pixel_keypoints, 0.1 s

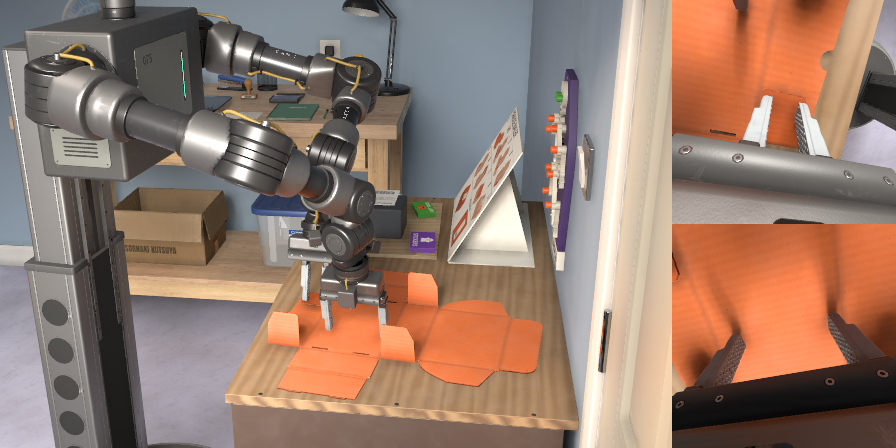R 38 194 1630, 8 84 54, 96 9 -28, 96. L -42 145 1743, -5 99 15, -96 -9 27, 28. Base. Camera 785, -2 -93 -36

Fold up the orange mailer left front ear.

R515584503488654503549666502 L482521501466604501491609500 B500500500
